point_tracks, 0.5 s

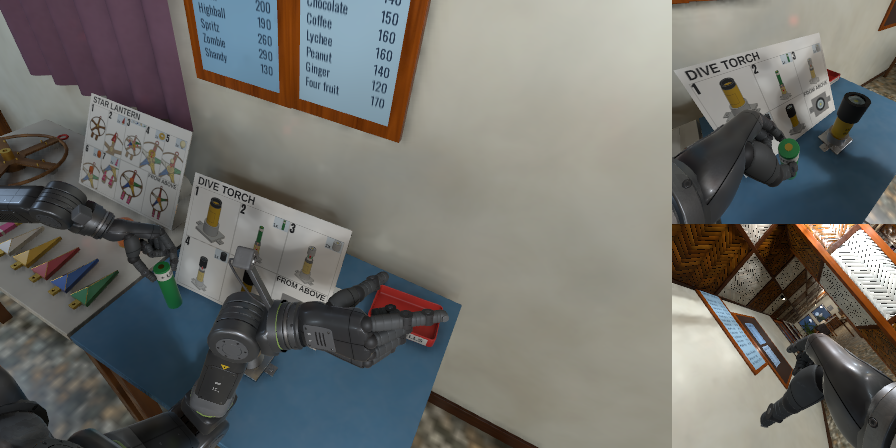R 90 91 481, 88 -30 37, 45 26 -85, 72, tips 15 -12 123, 15 106 124, 6 44 74, -10 40 67, -21 39 60. L -368 98 804, 32 91 28, -72 42 -54, 17, tips 16 -24 124, 16 -67 125, 6 -45 62, -10 -43 56, -22 -42 50. Base. Camera 819, 7 -74 -67
0: (321.7, 333.7, 0.436)
1: (385.3, 280.8, 0.520)
2: (430.0, 311.6, 0.442)
3: (0.015, -0.012, 0.123)
4: (0.015, 0.106, 0.124)
5: (0.006, 0.044, 0.074)
6: (-0.010, 0.040, 0.067)
7: (-0.021, 0.039, 0.060)
10: (135.3, 217.7, 0.771)
11: (153.1, 273.4, 0.794)
12: (170.0, 264.9, 0.814)
13: (0.016, -0.024, 0.124)
14: (0.016, -0.067, 0.125)
15: (0.006, -0.045, 0.062)
16: (-0.010, -0.043, 0.056)
17: (-0.022, -0.042, 0.050)
base: (0.000, 0.000, 0.000)

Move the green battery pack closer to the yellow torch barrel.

0: (321.7, 333.7, 0.436)
1: (385.3, 280.8, 0.520)
2: (429.9, 311.6, 0.442)
4: (0.016, 0.106, 0.124)
7: (-0.022, 0.039, 0.059)
10: (143.4, 243.8, 0.797)
11: (163.8, 295.2, 0.824)
12: (173.3, 290.1, 0.836)
13: (0.017, -0.039, 0.121)
14: (0.018, -0.053, 0.121)
